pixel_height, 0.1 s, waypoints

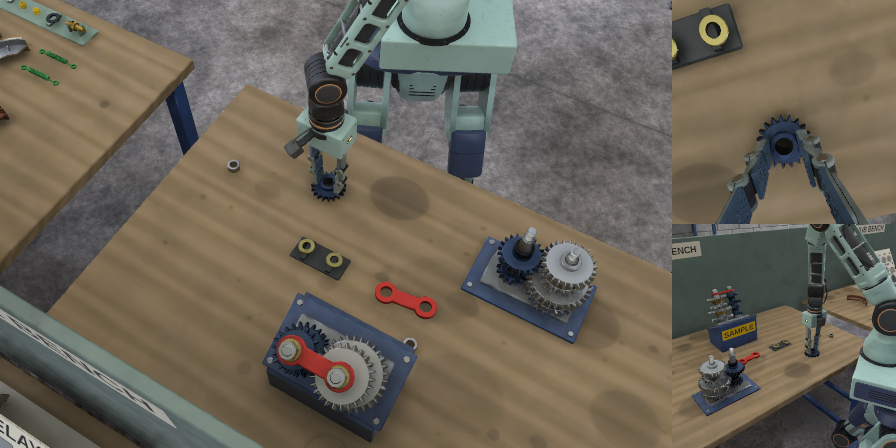R -19 1096 783, 0 100 -1, -86 1 51, 34. Base. Camera 1131, 0 85 52, 100 0 0

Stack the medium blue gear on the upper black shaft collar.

R327178035500500500488 B500500500
